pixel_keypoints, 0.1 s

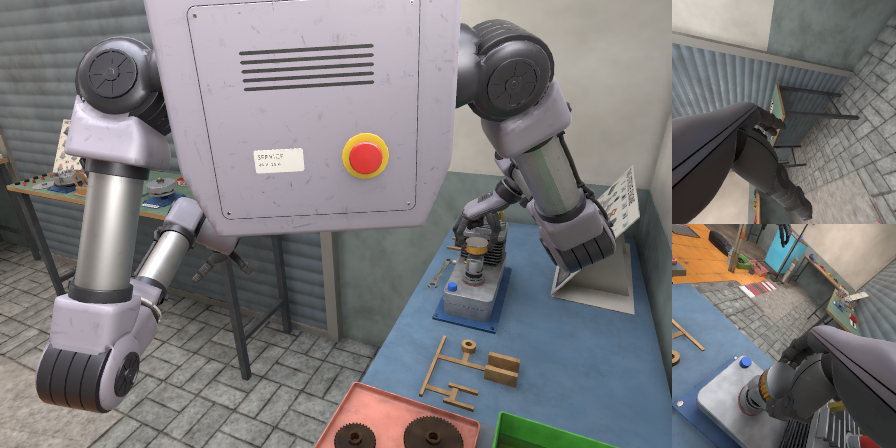R 354 49 1097, 5 90 42, -96 -8 28, 47, tips 15 15 124, 23 76 125, 5 77 125, -12 42 57, -28 40 51. L -285 88 988, -59 60 54, -25 49 -83, 96, tips 15 12 123, 26 -105 124, 5 -106 125, -16 -106 122, -40 -102 103. Base. Camera 707, -6 -91 -42

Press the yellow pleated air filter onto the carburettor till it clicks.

R643464502649531503628528500t501521496i499490498m500488497r500499500l500500500 L399510500 B500500500
